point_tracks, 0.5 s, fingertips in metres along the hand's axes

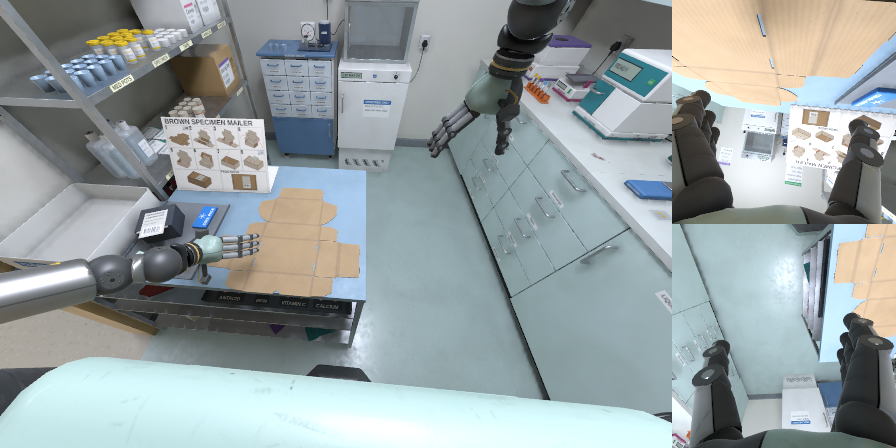R 300 -176 512, 0 62 78, -100 -6 5, 126, tips 0 -75 145, 23 74 147, 0 74 147, -23 74 147. L -332 50 708, 19 -16 97, -98 -11 18, 126, tips 0 86 139, 23 -85 140, 0 -85 140, -23 -85 140. Base. Head 5 52. Camera 1548, 0 -62 -79
0: (495.8, 88.6, 0.418)
1: (499.3, 147.4, 0.508)
2: (433.6, 144.4, 0.516)
3 thumb: (0.000, -0.075, 0.145)
4 index: (0.023, 0.074, 0.147)
5 middle: (0.000, 0.074, 0.147)
6 ring: (-0.023, 0.074, 0.147)
10: (200.4, 249.2, 0.592)
11: (209.5, 236.0, 0.721)
12: (250.9, 241.8, 0.695)
13 thumb: (0.000, 0.086, 0.139)
14 index: (0.023, -0.085, 0.140)
15 middle: (0.000, -0.085, 0.140)
16 ring: (-0.023, -0.085, 0.140)
base: (0.000, 0.000, 0.000)
head: (0.081, 0.902)

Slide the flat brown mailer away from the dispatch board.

0: (495.3, 88.8, 0.419)
1: (498.8, 147.4, 0.510)
2: (433.4, 144.4, 0.517)
10: (210.3, 261.5, 0.639)
11: (217.5, 247.0, 0.769)
12: (256.3, 251.7, 0.741)
14 index: (0.023, -0.084, 0.140)
15 middle: (0.000, -0.084, 0.140)
16 ring: (-0.023, -0.084, 0.140)
base: (0.000, 0.000, 0.001)
head: (0.078, 0.900)
